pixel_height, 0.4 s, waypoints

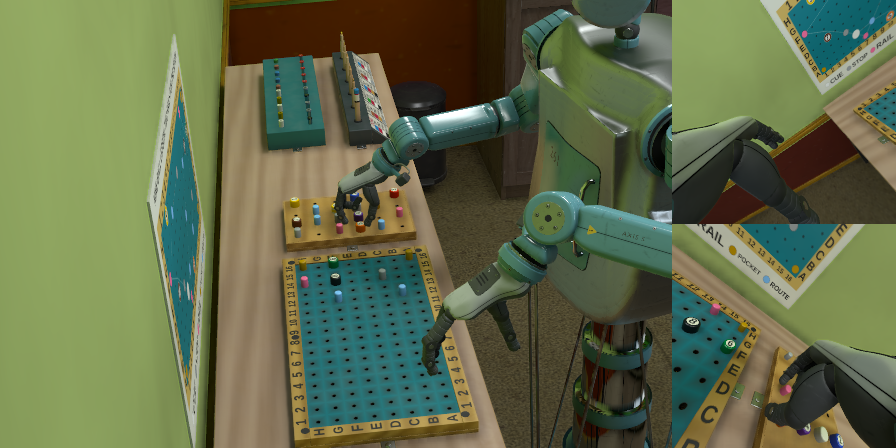R -29 1116 1907, -6 100 1, -98 -6 18, 19, tips 15 23 124, 15 70 125, 7 43 74. L 127 861 1105, 0 100 0, 97 0 25, 96, tips 15 12 123, 21 -106 124, 4 -106 125. Base. Camera 1189, -3 51 86, 100 6 0

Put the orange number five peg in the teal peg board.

R359214062500500500501t500500500i500500500m500500500 L471351328 B500500500
